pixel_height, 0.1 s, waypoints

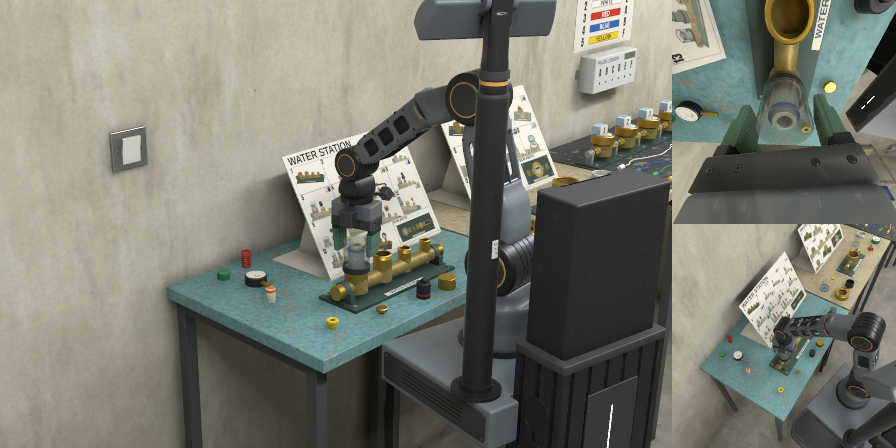R 44 763 1927, 0 100 0, 86 0 -51, 67. Camera 885, 0 35 94, 100 0 0

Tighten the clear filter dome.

R355245122500491500486
